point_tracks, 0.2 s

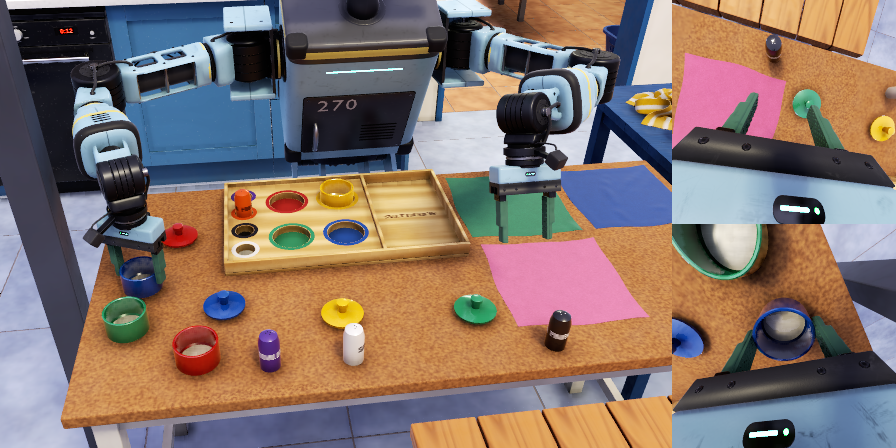R -373 92 1272, 0 83 56, -96 -16 22, 75. L 331 17 1167, 6 98 16, -99 8 -13, 69. Base. Camera 838, 0 -82 -57
0: (128.5, 219.0, 1.205)
1: (161.8, 275.6, 1.261)
2: (117.2, 267.0, 1.283)
10: (523.5, 164.0, 1.147)
11: (500.1, 234.7, 1.161)
12: (548.6, 230.5, 1.172)
base: (0.000, 0.000, 0.000)

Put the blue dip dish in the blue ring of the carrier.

0: (126.7, 208.9, 1.193)
1: (159.2, 266.2, 1.250)
2: (116.6, 258.1, 1.271)
10: (523.6, 163.9, 1.147)
11: (500.2, 234.6, 1.161)
12: (548.6, 230.4, 1.172)
